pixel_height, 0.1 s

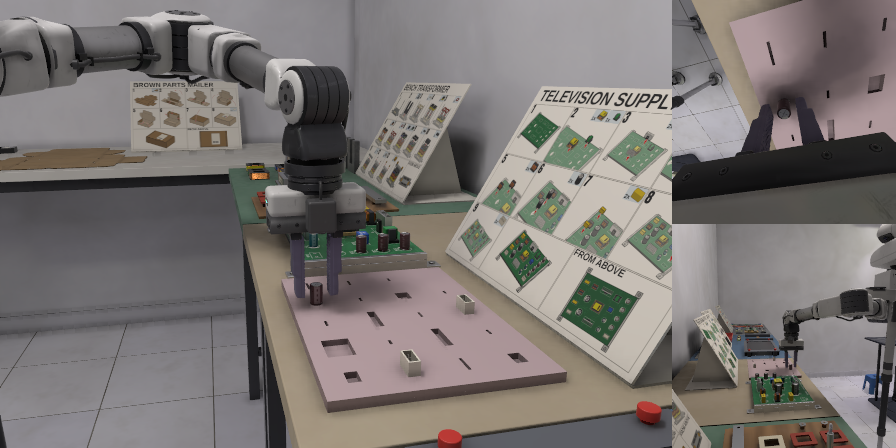R -24 244 644, 0 100 0, 98 0 22, 29. Base. Camera 279, 0 25 97, 100 0 0

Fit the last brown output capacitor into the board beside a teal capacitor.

R315284035500500500471 B500500500
